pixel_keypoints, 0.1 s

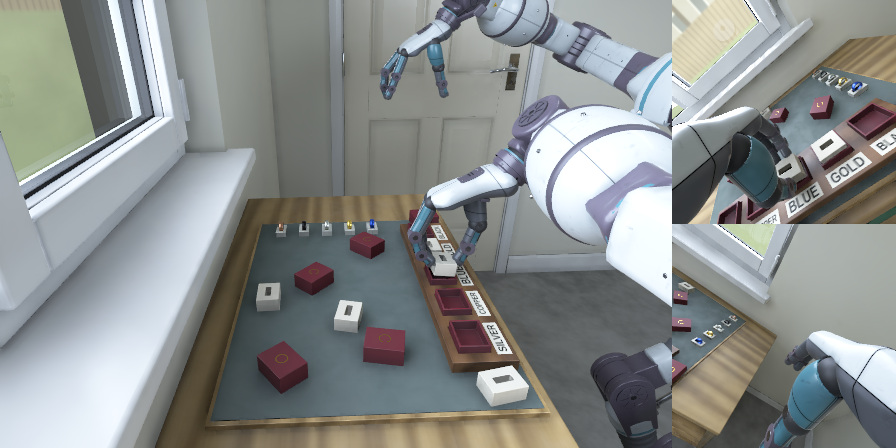R 203 -336 1107, 1 90 44, -100 3 -4, 119, tips 21 -14 152, 30 130 154, 6 130 155. L 186 52 748, -9 93 36, 100 8 3, 32, tips 22 -33 153, 34 -85 154, 9 -84 154. Base. Camera 452, -1 -90 -44

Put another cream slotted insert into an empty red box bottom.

R581225500t500500500i500500500 L617447498617546501596545502t501485496i499507498m499509497 B500500500
